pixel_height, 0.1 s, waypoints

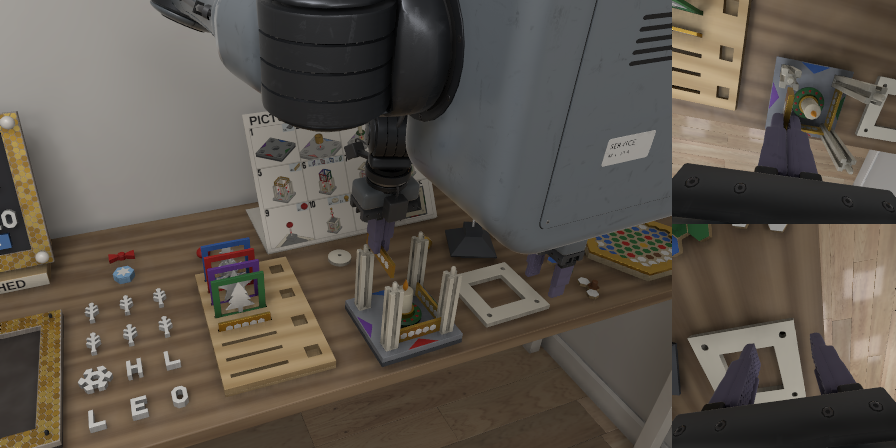R 407 683 847, 0 100 0, 38 0 -92, 56. L 80 551 775, -4 100 8, 92 0 39, 5. Base. Camera 749, 1 55 83, 100 -2 0

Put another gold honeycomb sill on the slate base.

R544279066500501500500 L377250181500500500495 B500500500
